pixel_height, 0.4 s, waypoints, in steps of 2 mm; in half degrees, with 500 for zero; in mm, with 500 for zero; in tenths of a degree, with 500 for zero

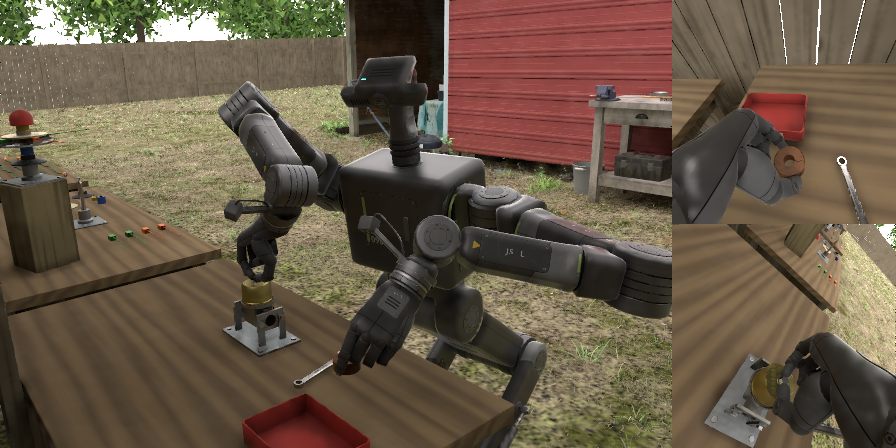R -161 407 1038, -1 100 0, -64 0 77, 2, tips 16 35 106, 19 59 109, 7 45 63, -10 43 56, -22 42 50. L 0 449 810, -43 88 20, 41 0 91, 24, tips 15 -18 124, 15 -69 125, 7 -45 63, -10 -43 56, -22 -42 51. Base. Camera 1378, -1 28 96, 100 4 0

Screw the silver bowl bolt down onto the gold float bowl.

R257281485500500499507t501495500i499507499m500498507r500498506l501498505 L347359464500500500484t501488498i501511497m500500500r500500500l500500500 B500500500
